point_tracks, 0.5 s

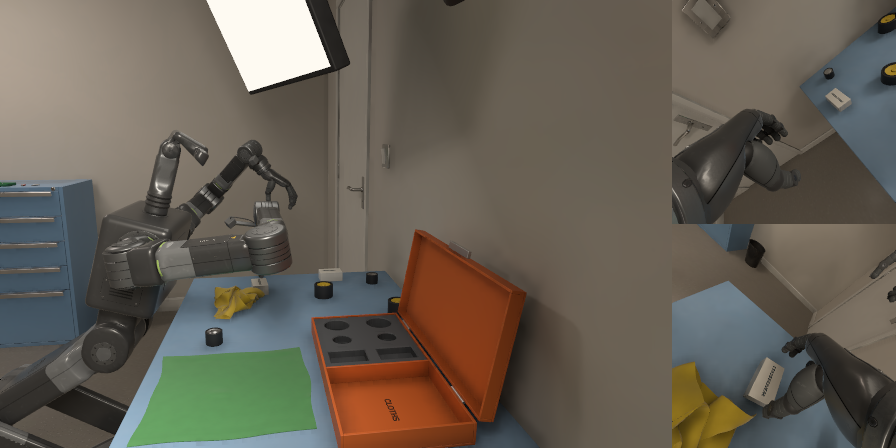R -240 142 1420, -1 98 19, -25 -18 95, 88, tips 15 -4 125, 24 99 126, 6 100 125, -10 40 66, -21 39 59. L -203 -66 1647, -1 98 19, -99 2 -11, 57, tips 15 -11 124, 21 -82 126, 4 -83 125, -12 -84 122, -27 -85 109. Base. Camera 1267, 0 -98 -19
0: (257.8, 230.6, 1.397)
1: (260.3, 273.0, 1.368)
2: (257.3, 263.3, 1.471)
3: (0.015, -0.004, 0.125)
4: (0.024, 0.099, 0.126)
5: (0.006, 0.100, 0.125)
6: (-0.010, 0.040, 0.066)
7: (-0.021, 0.039, 0.059)
10: (278.8, 171.9, 1.624)
11: (268.7, 205.0, 1.643)
12: (289.9, 204.7, 1.651)
13: (0.015, -0.011, 0.124)
14: (0.021, -0.082, 0.126)
15: (0.004, -0.083, 0.125)
16: (-0.012, -0.084, 0.122)
17: (-0.027, -0.085, 0.109)
base: (0.000, 0.000, 0.000)

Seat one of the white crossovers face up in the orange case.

0: (258.3, 243.1, 1.404)
1: (261.0, 285.4, 1.376)
2: (257.8, 275.0, 1.478)
4: (0.023, 0.098, 0.126)
5: (0.006, 0.097, 0.125)
6: (-0.010, 0.039, 0.066)
7: (-0.021, 0.039, 0.060)
10: (278.9, 172.0, 1.625)
11: (268.8, 205.1, 1.643)
12: (290.1, 204.9, 1.652)
14: (0.021, -0.083, 0.126)
15: (0.004, -0.084, 0.125)
16: (-0.012, -0.083, 0.122)
